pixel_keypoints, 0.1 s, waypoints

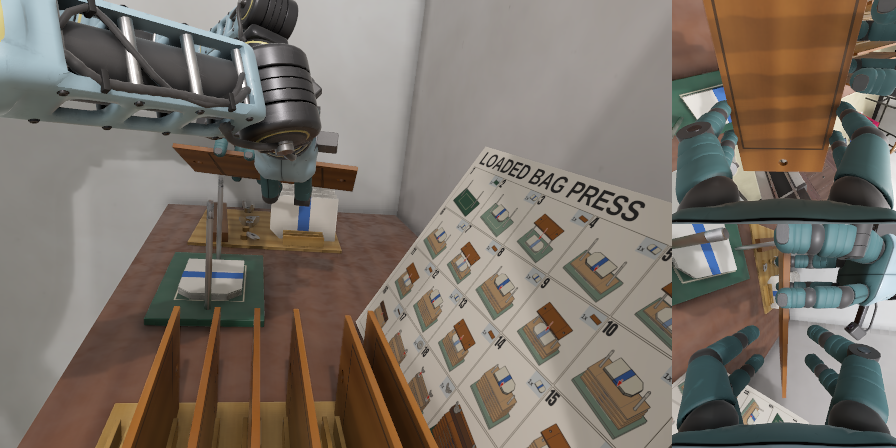R -52 -78 617, -1 10 99, 11 -99 10, 49, tips 19 -33 130, 19 32 131, -19 32 131, -19 -32 131. L -125 -84 671, -13 98 -17, 3 -16 -99, 107, tips 19 61 131, 19 -62 131, -19 -62 131, -19 61 131. Base. Camera 333, 10 -96 -27

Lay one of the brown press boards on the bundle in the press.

R442353419448444434457353436t500499500i500501500m500501500r500499500 L420283504396387520414421497t500485503i500525504m500525504r500478504 B500500500
